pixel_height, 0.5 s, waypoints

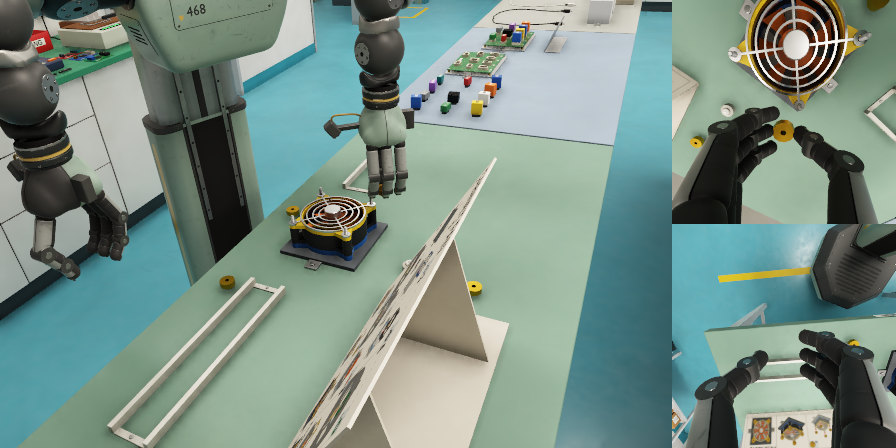R -369 411 591, 0 100 0, 46 0 89, 36, tips 0 -28 145, 23 25 146, 0 26 146, -23 26 147. L 49 464 835, 0 100 -3, -12 3 99, 21, tips 0 19 145, 23 -14 146, 0 -19 147, -23 -14 146. Base. Camera 573, -4 54 84, 100 8 0

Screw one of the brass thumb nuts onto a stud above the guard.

R087256162500500500499t500499500i500500500m500500500r500500500 L370183101501489500485t500498500i500499500m500504498r500499501 B500500500
